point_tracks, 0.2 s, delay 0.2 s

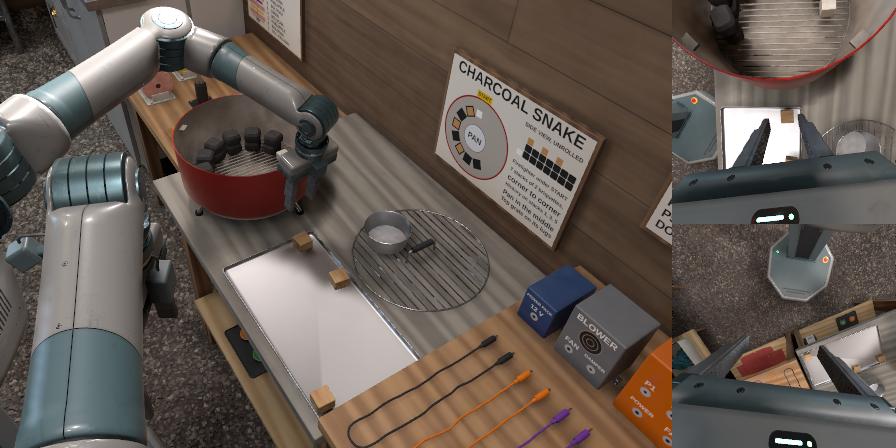R -219 160 675, -3 72 70, -1 -70 72, 128. L -84 -58 1306, -18 59 79, 75 -44 49, 51. Base. Camera 1034, 3 -72 -70
0: (131.8, 292.6, 0.591)
1: (138.9, 412.9, 0.622)
2: (166.7, 306.1, 0.728)
10: (306.1, 163.7, 1.211)
11: (310.9, 192.0, 1.323)
12: (286.9, 204.7, 1.288)
base: (0.000, 0.000, 0.000)

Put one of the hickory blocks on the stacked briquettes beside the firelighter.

0: (132.1, 292.9, 0.592)
1: (139.0, 413.2, 0.622)
2: (166.9, 306.3, 0.728)
10: (308.8, 201.2, 1.274)
11: (313.4, 223.1, 1.388)
12: (289.2, 234.7, 1.357)
